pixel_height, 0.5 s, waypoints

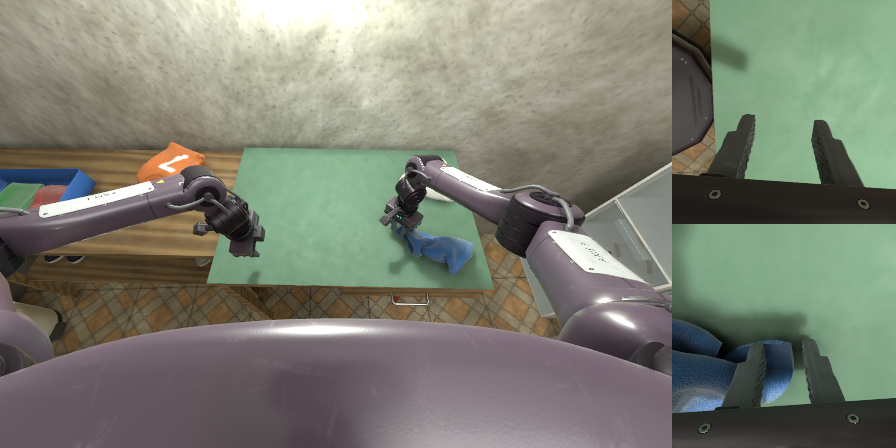R 214 758 409, 5 100 -5, -69 7 72, 30. L -226 646 301, 0 99 14, 1 -14 99, 46. Base. Head 0 60. Camera 778, 0 87 50, 100 0 0

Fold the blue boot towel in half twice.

R398230016500500500500 L255244132 B500500500 E505498
